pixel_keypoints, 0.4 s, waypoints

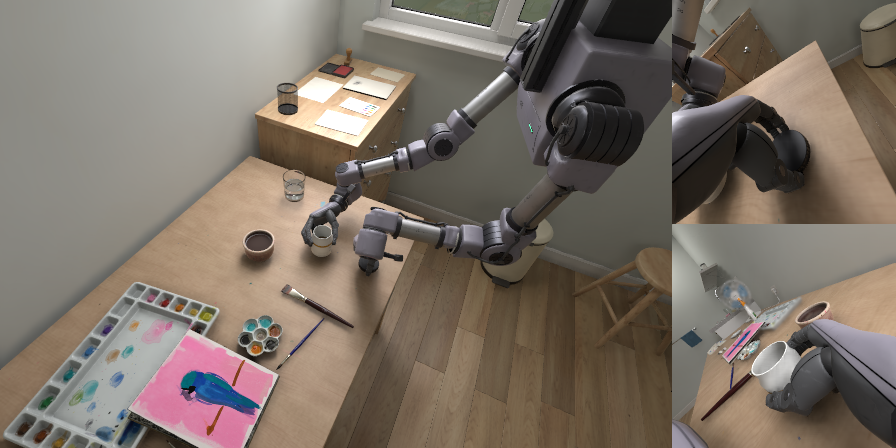R -43 53 1128, 6 92 -40, -99 1 -12, 53, tips 15 12 124, 23 79 125, 5 81 125, -12 43 56, -28 41 51. L 103 119 1144, -6 70 71, -11 70 -70, 61, tips 16 -7 124, 24 -84 125, 5 -83 125, -12 -43 56, -28 -40 51. Base. Camera 902, 7 -70 -71

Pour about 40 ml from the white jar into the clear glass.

R472428491485482509466484507t506544486i498478495m500477493r500500500l500500500 L537517500531575492532536507t500510500i501487500m500480500r500503508l500502506 B500500500
